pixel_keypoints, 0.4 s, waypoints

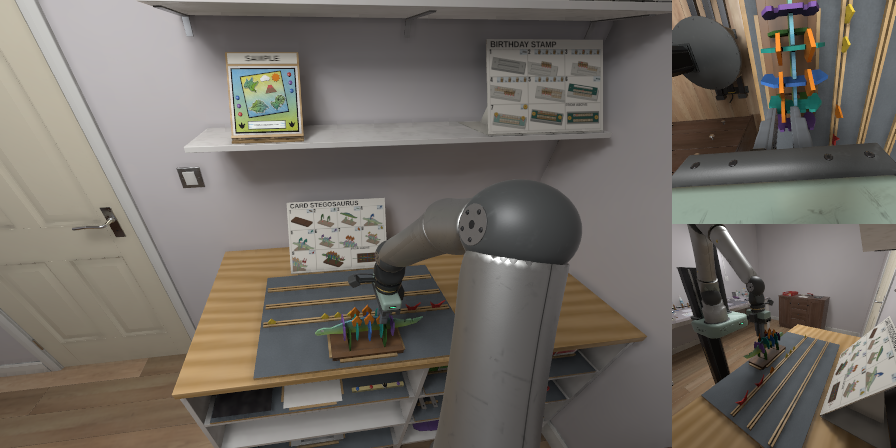R 132 262 737, 0 84 55, -12 -55 83, 15. Base. Camera 1603, 0 -84 -55

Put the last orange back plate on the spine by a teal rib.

R549588494 B500500500
